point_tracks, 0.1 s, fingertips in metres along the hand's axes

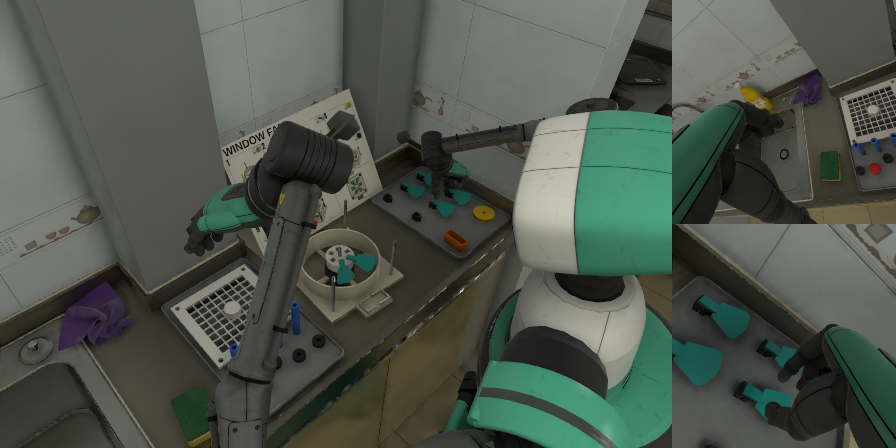R 283 -86 1367, -2 73 68, 73 -46 51, 13, tips 15 27 124, 15 66 125, 6 43 74, -10 40 66, -21 39 59. L -109 37 648, -1 73 69, 87 34 -35, 96, tips 15 12 123, 21 -106 124, 4 -106 125, -13 -107 122, -28 -104 102. Base. Camera 1719, 1 -73 -69
0: (448.5, 153.8, 1.285)
1: (437.2, 193.3, 1.358)
2: (444.7, 188.1, 1.375)
3 thumb: (0.015, 0.027, 0.124)
4 index: (0.015, 0.066, 0.125)
5 middle: (0.006, 0.043, 0.074)
6 ring: (-0.010, 0.040, 0.066)
7 little: (-0.021, 0.039, 0.059)
10: (237.2, 177.5, 0.565)
11: (287.5, 269.2, 0.627)
12: (213.1, 236.0, 0.668)
13 thumb: (0.015, 0.012, 0.123)
14 index: (0.021, -0.106, 0.124)
15 middle: (0.004, -0.106, 0.125)
16 ring: (-0.013, -0.107, 0.122)
17 little: (-0.028, -0.104, 0.102)
base: (0.000, 0.000, 0.000)

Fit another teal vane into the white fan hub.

0: (447.7, 154.3, 1.287)
1: (436.8, 193.8, 1.360)
2: (444.3, 188.6, 1.377)
3 thumb: (0.015, 0.028, 0.124)
10: (236.0, 177.9, 0.566)
11: (286.4, 269.5, 0.628)
12: (212.2, 236.4, 0.669)
